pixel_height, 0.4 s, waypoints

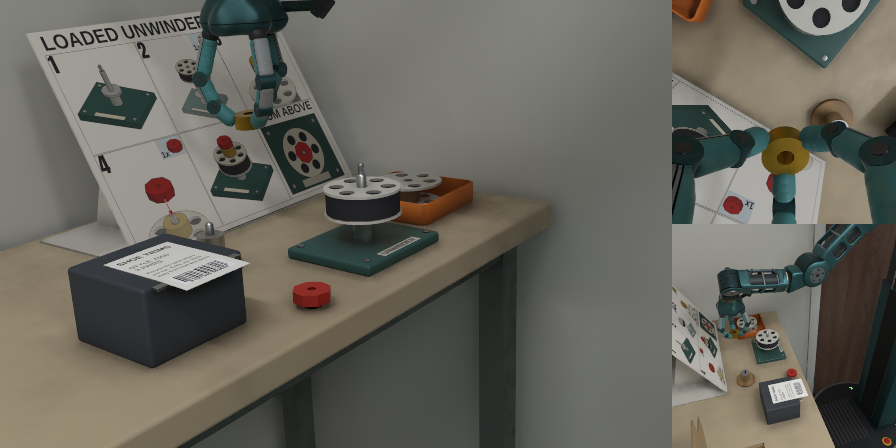R -110 184 1026, -1 100 -1, -55 -1 -84, 29, tips 0 -21 150, 19 11 151, -21 12 151. Base. Camera 346, -2 30 95, 100 5 0

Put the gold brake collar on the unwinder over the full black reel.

R250112162499501501486t500507497i486493493m513492493 B454500488
